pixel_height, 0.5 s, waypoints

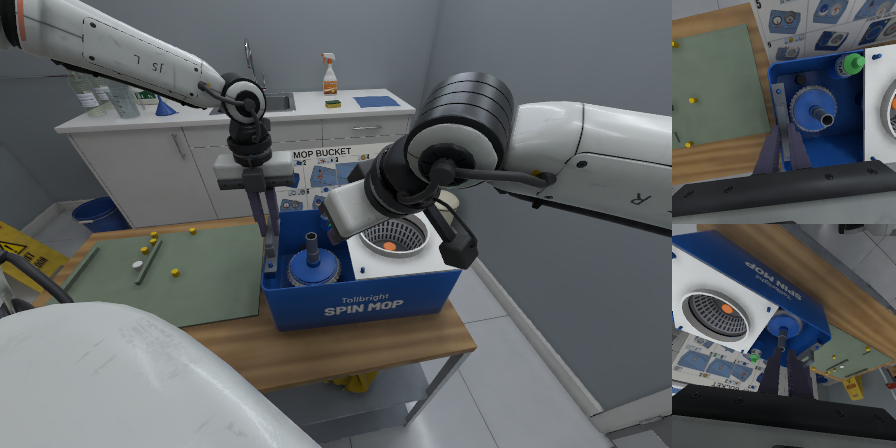R 7 275 300, -31 82 49, -85 0 -53, 12. L -143 349 396, 0 100 1, 99 0 13, 15. Base. Head 34 40. Camera 567, 0 65 76, 100 0 0

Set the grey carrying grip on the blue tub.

R339233292 L269229216500500500524 B500500500
